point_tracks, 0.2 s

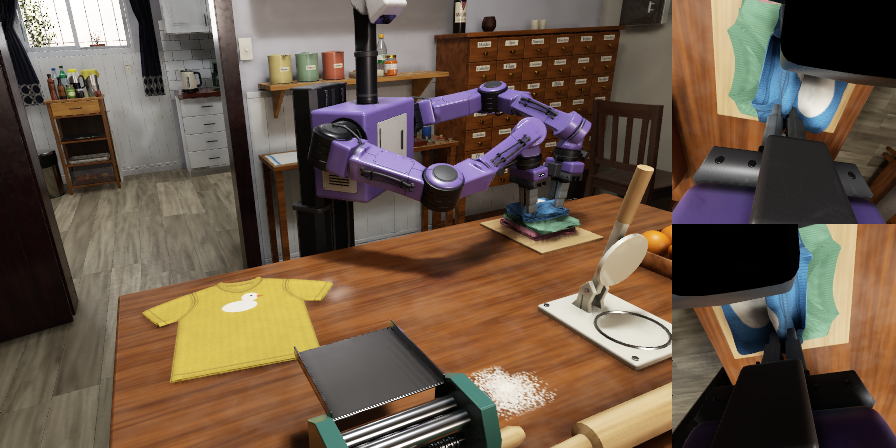R 538 -46 1311, 17 90 39, 39 30 -87, 10. L 632 -63 1346, -7 95 30, -39 -31 87, 10. Base. Camera 531, -5 -93 -35
0: (527.1, 165.7, 1.264)
1: (523.5, 205.1, 1.324)
2: (531.6, 208.1, 1.297)
10: (564.0, 159.8, 1.309)
11: (550.9, 199.9, 1.359)
12: (559.2, 202.6, 1.333)
base: (0.000, 0.000, 0.000)

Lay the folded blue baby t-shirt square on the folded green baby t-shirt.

0: (527.2, 167.1, 1.264)
1: (524.1, 206.6, 1.323)
2: (531.1, 209.1, 1.300)
10: (564.0, 160.9, 1.310)
11: (551.5, 201.0, 1.358)
12: (558.6, 203.5, 1.336)
